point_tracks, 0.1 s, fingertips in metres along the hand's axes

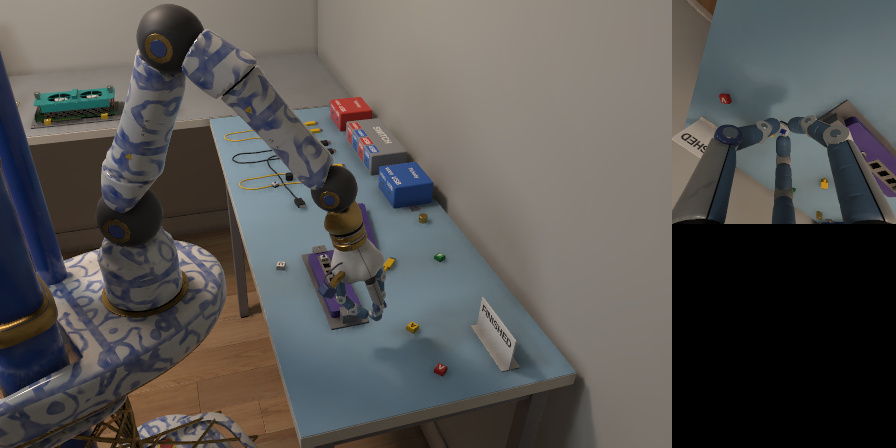R 64 153 1082, 27 83 49, -43 -36 83, 13, tips 0 -14 146, 13 7 146, -13 7 146. Base. Camera 806, 1 -83 -55
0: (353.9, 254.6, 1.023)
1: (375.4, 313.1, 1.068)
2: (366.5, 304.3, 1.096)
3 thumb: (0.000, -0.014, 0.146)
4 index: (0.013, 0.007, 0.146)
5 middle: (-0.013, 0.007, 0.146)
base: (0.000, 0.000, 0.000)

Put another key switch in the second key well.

0: (334.2, 236.6, 1.067)
1: (361.0, 288.9, 1.118)
2: (356.7, 284.0, 1.135)
3 thumb: (0.000, -0.011, 0.145)
4 index: (0.007, 0.004, 0.143)
5 middle: (-0.008, 0.004, 0.144)
